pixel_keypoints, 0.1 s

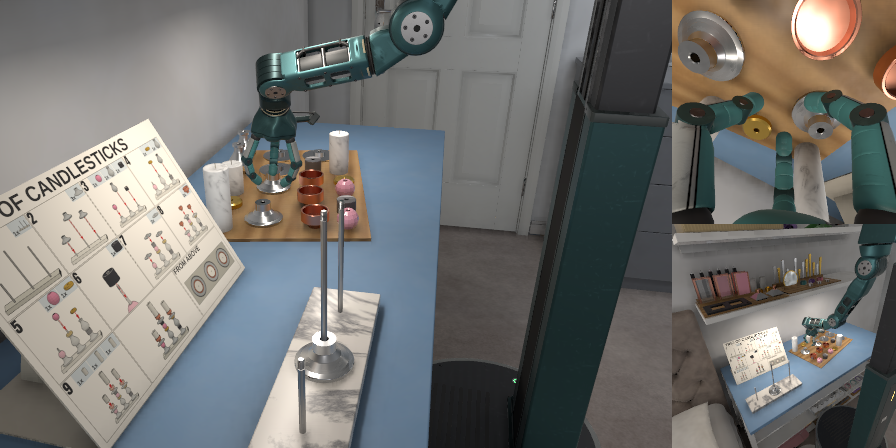R -136 -102 1195, -10 87 49, 2 49 -87, 46, tips 0 -31 152, 27 16 152, -27 15 152. Base. Camera 1285, 1 -89 -45

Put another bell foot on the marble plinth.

R438345495435417493434435497t500500500i500499500m500500500 B500500500
